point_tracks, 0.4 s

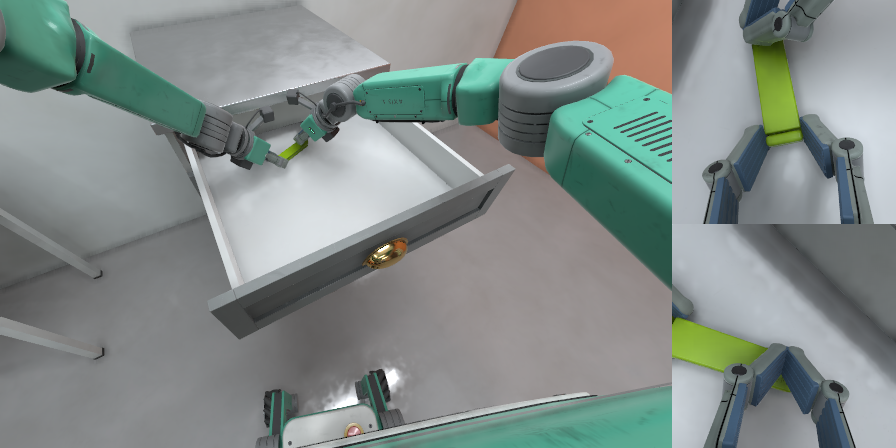R -98 -230 728, -55 11 82, 49 -76 43, 0. L -149 -163 691, 38 6 92, 80 47 -36, 28. Base. Camera 466, 0 -61 -79
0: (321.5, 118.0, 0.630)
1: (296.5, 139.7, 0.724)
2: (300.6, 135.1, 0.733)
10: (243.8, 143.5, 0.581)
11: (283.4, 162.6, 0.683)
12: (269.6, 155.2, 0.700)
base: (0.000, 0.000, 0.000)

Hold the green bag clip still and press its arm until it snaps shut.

0: (335.1, 109.8, 0.586)
1: (307.0, 134.7, 0.681)
2: (311.3, 129.7, 0.690)
10: (244.0, 143.2, 0.583)
11: (286.6, 164.0, 0.681)
12: (266.8, 153.5, 0.706)
